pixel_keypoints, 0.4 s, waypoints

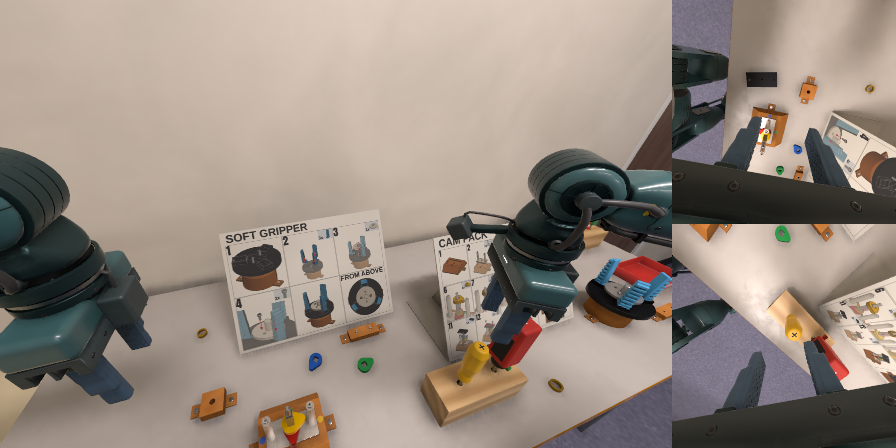R 233 137 354, -1 84 54, 26 -51 82, 45. L -238 160 278, 0 85 53, -29 -51 81, 50. Base. Head -8 32. Camera 592, 0 -85 -53

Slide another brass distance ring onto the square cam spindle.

R785537583737649585735608551 L231597500304665500280755500 E500501
